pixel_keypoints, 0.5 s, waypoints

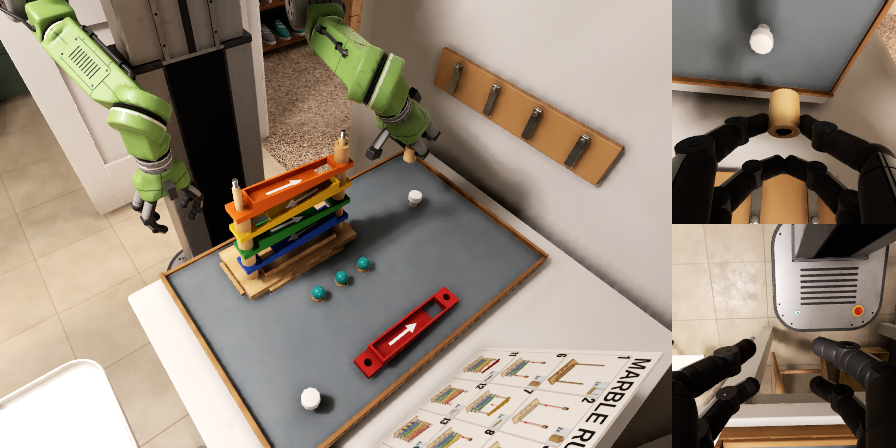R -328 -19 840, -11 59 80, 79 -44 43, 44, tips 18 -30 146, 18 30 147, -18 30 146, -18 -30 147. L 160 -167 827, 41 17 90, -70 -57 43, 19, tips 18 17 147, 18 -18 147, -18 -5 142, -18 7 142. Base. Camera 1446, 6 -65 -76

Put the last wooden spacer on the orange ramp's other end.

R324424500322496498354474501t500500500i500500500m500500500r500500500 L545327305572379315579392316t500487495i500518493m500506497r500494498 B500500500
